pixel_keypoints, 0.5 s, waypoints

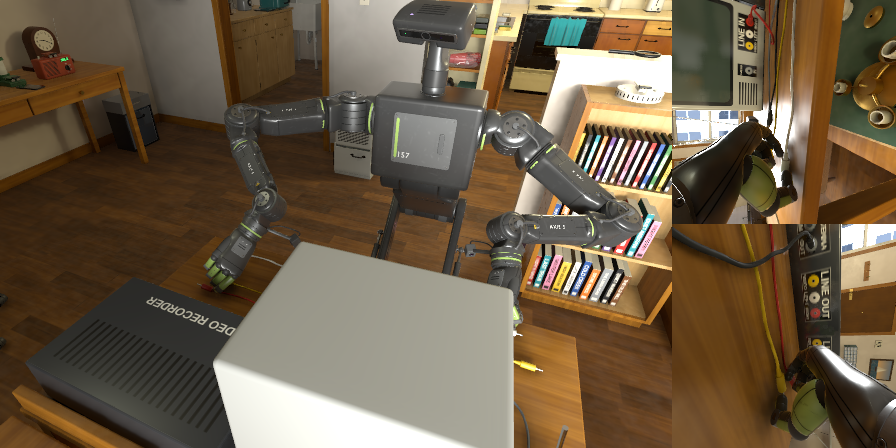R -280 138 945, -64 60 48, -11 55 -83, 11, tips 17 29 106, 17 66 108, 7 43 75, -10 40 66, -21 39 60. L 358 229 818, 40 91 1, 77 -35 53, 10, tips 17 -29 106, 18 -65 108, 6 -43 74, -10 -40 66, -21 -39 60. Base. Camera 1453, 0 -82 -57

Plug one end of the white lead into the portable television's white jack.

R416548495391582499386598492t500500500i500500501m500500500r500500500l500500500 L649587502676661501667671502t500501500i500500500m500500500l500500500 B501501500
